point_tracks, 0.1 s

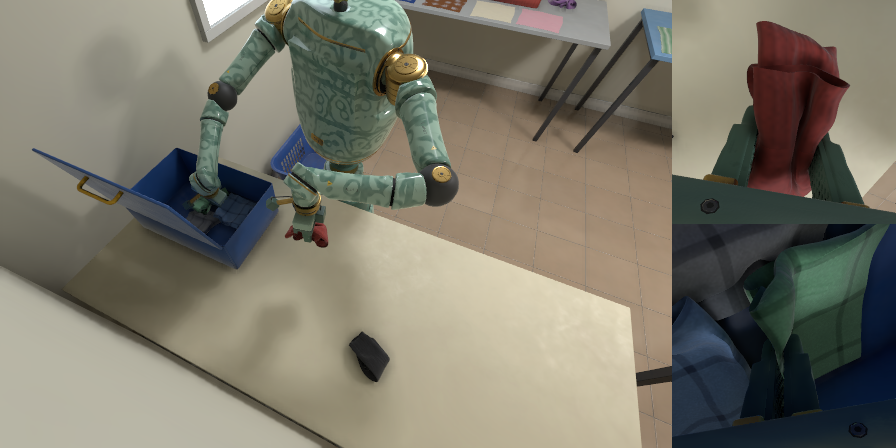R -467 -88 1168, -26 23 94, -84 -54 -10, 3. L -74 22 862, -1 56 83, 20 -81 55, 33. Base. Camera 960, 1 -56 -83
0: (207.9, 189.3, 1.055)
1: (214.6, 201.4, 1.169)
2: (209.2, 198.1, 1.166)
10: (305.9, 205.1, 0.762)
11: (311.0, 223.3, 0.876)
12: (306.4, 239.1, 0.847)
base: (0.000, 0.000, 0.000)

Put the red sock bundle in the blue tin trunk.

0: (208.5, 189.7, 1.057)
1: (214.8, 201.7, 1.171)
2: (210.1, 198.8, 1.169)
10: (306.0, 205.1, 0.762)
11: (311.0, 223.3, 0.876)
12: (306.4, 239.0, 0.847)
